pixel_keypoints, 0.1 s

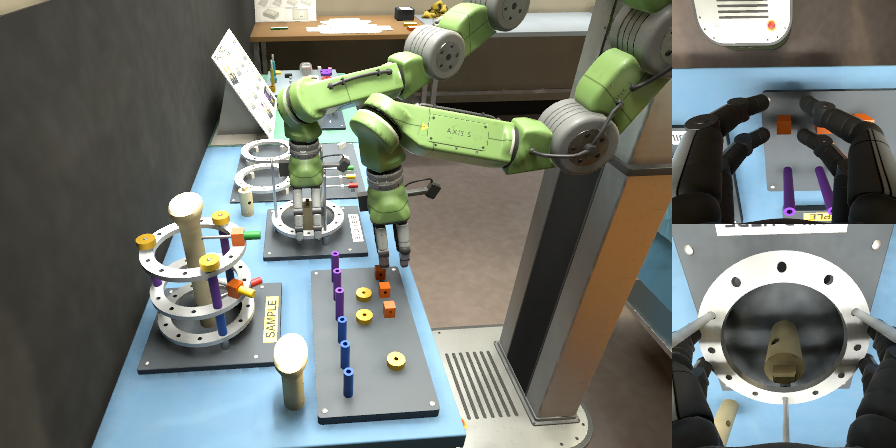R -61 -15 1010, 1 84 54, 8 54 -84, 126, tips 18 -81 142, 18 81 141, -18 81 142, -18 -81 142. L 103 55 855, 14 83 54, 4 54 -84, 28, tips 18 22 147, 18 -22 146, -18 -22 146, -18 22 146. Base. Camera 564, 0 -84 -54

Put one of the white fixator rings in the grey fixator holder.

R469416502470466502472519502t499525507i500464508m501466509r500538509 L550459500556556497553531503t500500500i500499500m500499500r500501500 B500500500
